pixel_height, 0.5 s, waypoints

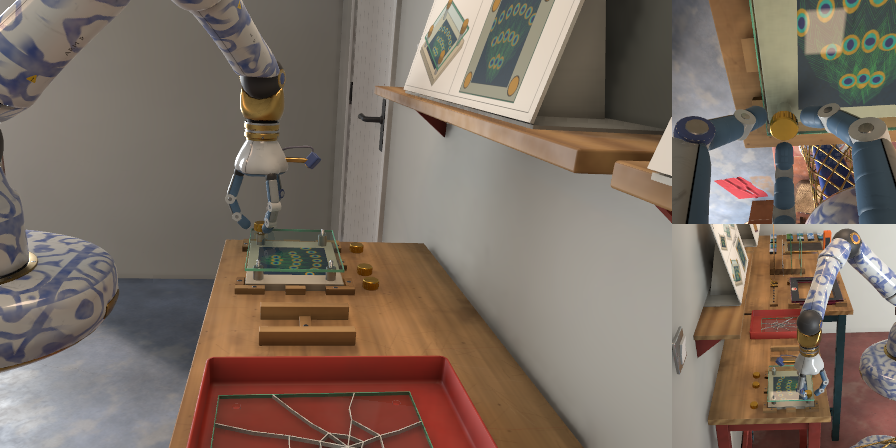R -120 287 945, 0 100 0, -46 0 -89, 35, tips 0 -25 146, 22 13 146, -22 13 146. Base. Camera 342, 2 29 96, 100 -6 0

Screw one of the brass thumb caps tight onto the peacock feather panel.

R260221054500502500488t500506500i494497500m506496500 B500500500
